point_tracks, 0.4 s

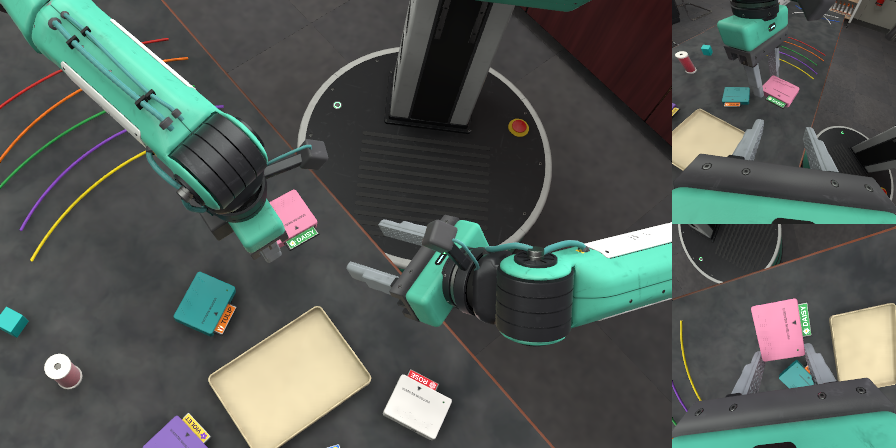R -95 10 923, 8 34 94, 54 77 -33, 54. L 45 30 871, -70 -20 69, 58 -73 38, 55. Camera 949, 6 -42 -91
0: (236.9, 194.5, 0.810)
1: (241.6, 207.9, 0.935)
2: (272.7, 255.2, 0.911)
10: (458.7, 274.7, 0.788)
11: (392.1, 225.6, 0.885)
12: (355.6, 274.1, 0.856)

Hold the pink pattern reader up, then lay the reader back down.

0: (235.6, 172.9, 0.839)
1: (258.0, 194.9, 0.961)
2: (256.9, 241.6, 0.935)
10: (509.6, 272.7, 0.768)
11: (436.1, 222.3, 0.865)
12: (400.0, 271.8, 0.837)
